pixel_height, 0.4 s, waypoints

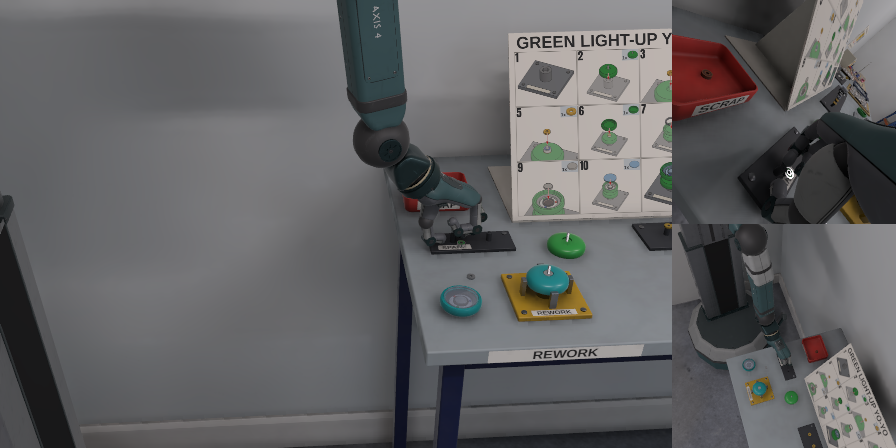R 167 619 923, 5 100 1, 96 -5 28, 10, tips 17 29 107, 18 65 107, 6 44 75. Camera 627, -1 53 85, 100 2 0

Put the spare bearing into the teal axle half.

R465231032500500500501t501499499i500500500m500500500
